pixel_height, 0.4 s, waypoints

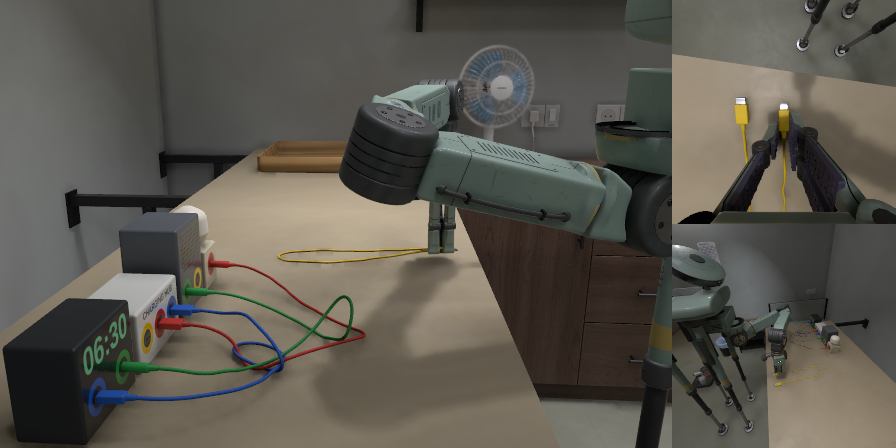R 181 319 1041, 4 100 1, 5 1 -100, 12. Base. Camera 354, 0 26 96, 100 0 0

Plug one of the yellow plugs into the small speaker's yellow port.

R419227068521446512488 B500500500
